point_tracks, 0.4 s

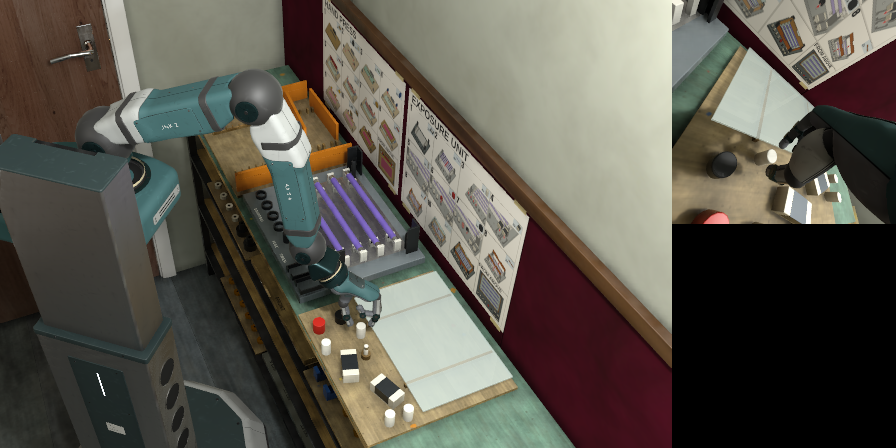R 55 212 1744, -1 84 55, 100 1 -1, 18, tips 15 24 124, 15 69 125, 6 43 74. Base. Camera 2225, 0 -73 -68
0: (361.5, 276.0, 1.678)
1: (351.4, 319.9, 1.744)
2: (368.8, 320.2, 1.743)
3: (0.015, 0.024, 0.124)
4: (0.015, 0.069, 0.125)
5: (0.006, 0.043, 0.074)
base: (0.000, 0.000, 0.000)

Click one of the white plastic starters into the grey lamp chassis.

0: (361.3, 282.3, 1.691)
1: (351.4, 325.7, 1.757)
2: (368.7, 325.9, 1.757)
3: (0.014, 0.023, 0.125)
4: (0.015, 0.069, 0.126)
5: (0.006, 0.044, 0.074)
